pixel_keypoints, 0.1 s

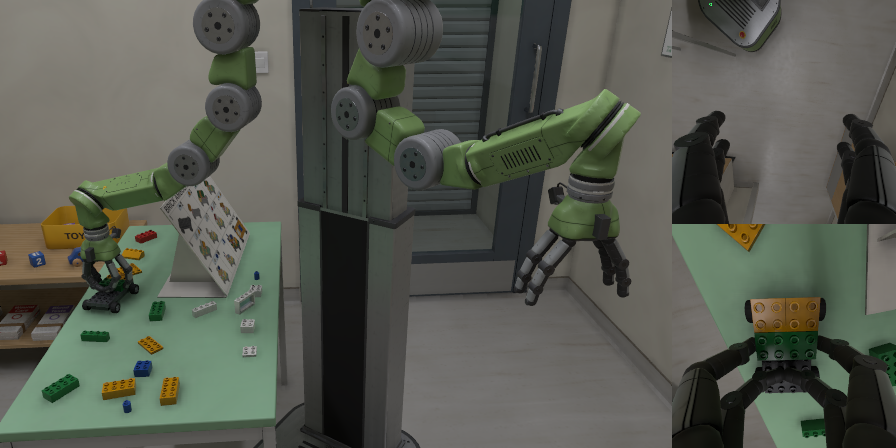R -609 167 1485, 1 91 42, 98 7 -17, 58, tips 18 -34 146, 18 40 146, -18 5 139, -18 -6 139. L 361 97 852, 0 92 39, 99 -7 14, 126, tips 18 74 147, 18 -74 147, -18 -74 147, -18 74 147. Base. Camera 1507, 0 -92 -40

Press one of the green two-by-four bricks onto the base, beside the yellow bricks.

R265532501259590501287593500t500499500i500501500m500500499r500500499 L746484500 B500500500
